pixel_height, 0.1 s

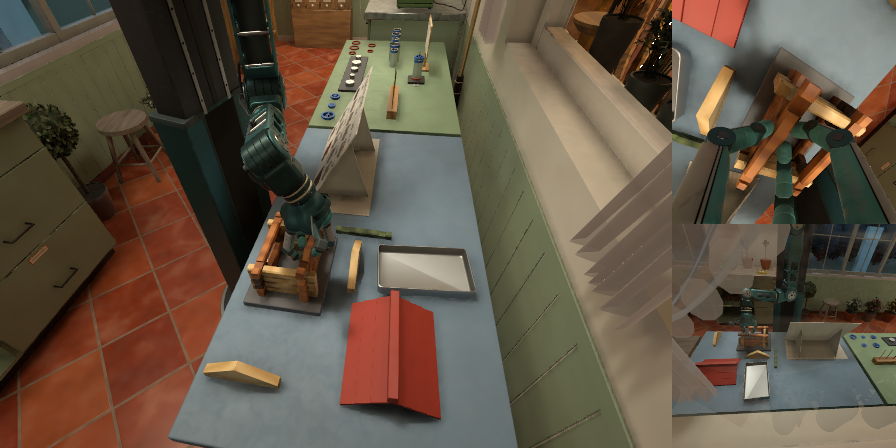R -82 544 461, -12 99 2, -98 -12 17, 20, tips 0 -22 153, 15 9 152, -14 8 152. Base. Camera 666, -2 71 70, 100 3 0

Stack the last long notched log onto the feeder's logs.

R304249119506499497485t500506498i499496499m502496498 B500500500
